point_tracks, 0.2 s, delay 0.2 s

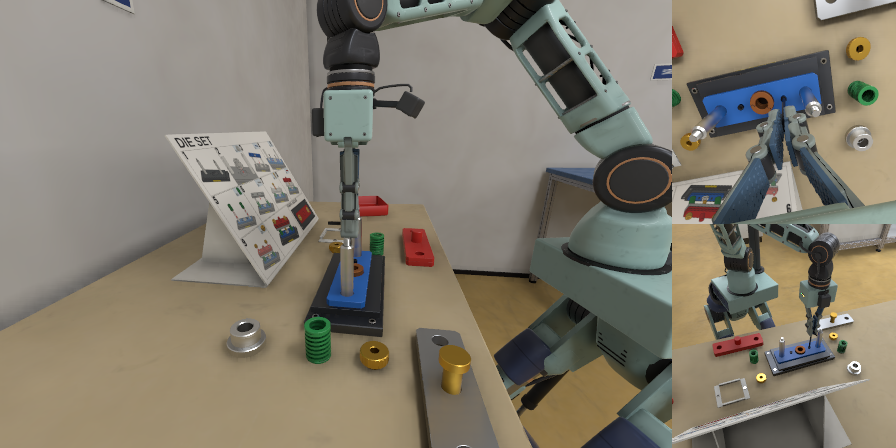R 21 0 457, 1 95 30, -12 30 -95, 4. Base. Camera 272, -1 -95 -30
0: (349.3, 140.9, 0.421)
1: (349.3, 220.4, 0.469)
2: (348.1, 225.1, 0.446)
base: (0.000, 0.000, 0.000)

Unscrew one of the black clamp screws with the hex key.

0: (349.7, 137.1, 0.420)
1: (349.6, 217.7, 0.465)
2: (348.0, 221.5, 0.446)
